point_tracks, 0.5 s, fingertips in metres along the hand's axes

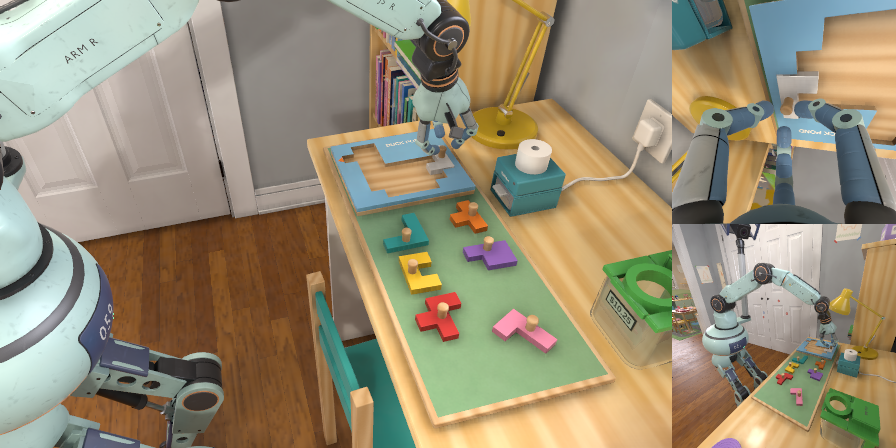R 199 -154 995, 21 53 82, -92 -18 35, 28, tips 0 -22 146, 19 11 146, -19 11 146. Base. Camera 641, -4 -74 -68
0: (439.5, 92.2, 0.896)
1: (455.4, 141.2, 0.987)
2: (429.9, 137.9, 1.003)
3 thumb: (0.000, -0.022, 0.146)
4 index: (0.019, 0.011, 0.146)
5 middle: (-0.019, 0.011, 0.146)
base: (0.000, 0.000, 0.000)

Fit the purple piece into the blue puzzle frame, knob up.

0: (459.8, 107.5, 0.830)
1: (473.3, 167.3, 0.909)
2: (446.4, 159.2, 0.932)
3 thumb: (0.000, -0.023, 0.146)
4 index: (0.020, 0.011, 0.146)
5 middle: (-0.020, 0.012, 0.147)
